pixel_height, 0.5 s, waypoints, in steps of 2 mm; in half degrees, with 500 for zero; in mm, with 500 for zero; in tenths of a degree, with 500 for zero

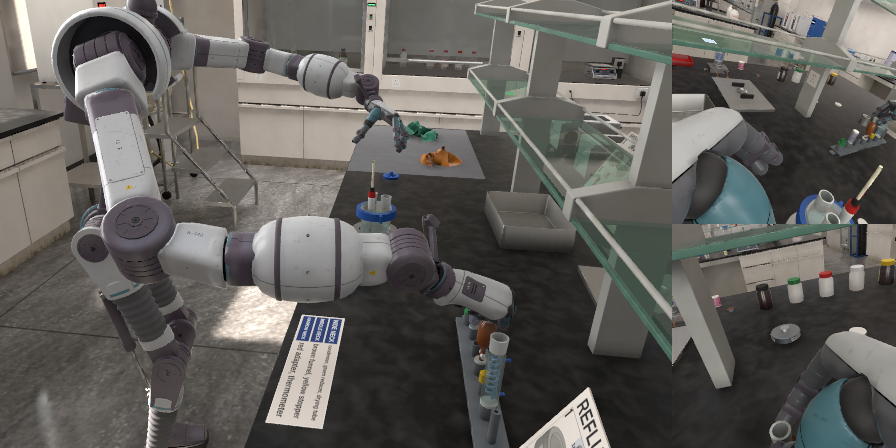R 311 560 901, 32 76 56, 87 0 -50, 4, tips 21 41 153, 24 76 155, 9 54 84. L 144 427 1710, -32 65 -69, -90 1 43, 119, tips 21 14 152, 30 -130 154, 6 -130 154. Base. Camera 1512, 1 39 92, 100 -3 0

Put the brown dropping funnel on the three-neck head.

R493291500500500500496t501511497i501489497m500500495 L376141542t500500500i500500500m500500500 B500500500
